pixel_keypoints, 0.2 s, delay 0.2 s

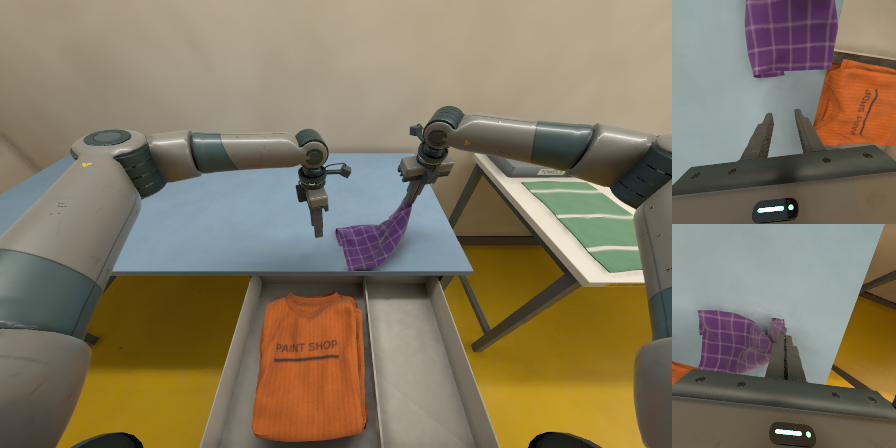R 235 -80 715, 0 51 86, 98 -16 9, 2. L -58 11 693, 0 70 71, 28 68 -68, 40. Base. Head 0 45. Camera 1423, 0 -70 -71

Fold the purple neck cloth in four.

R585422500570462501573461499 L484460505487514509483497500 B500500500
